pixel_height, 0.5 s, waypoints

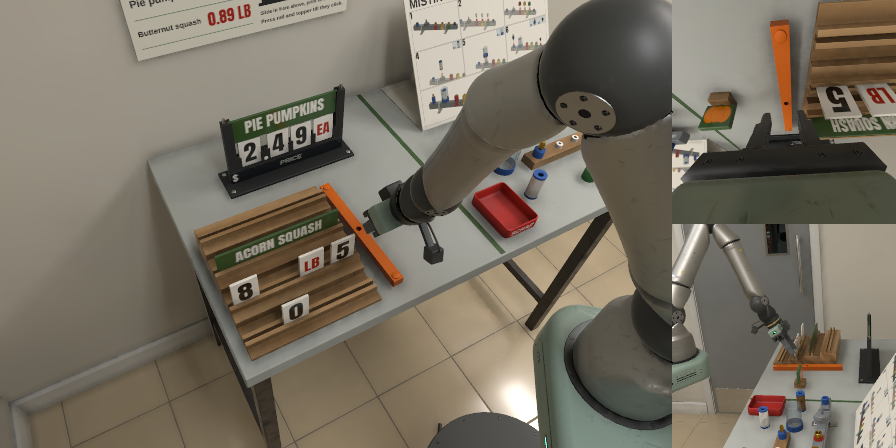R 106 714 594, -26 86 43, -86 0 -51, 36. Camera 807, 3 77 64, 100 -4 0

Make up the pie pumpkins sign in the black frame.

R374245018499500500500
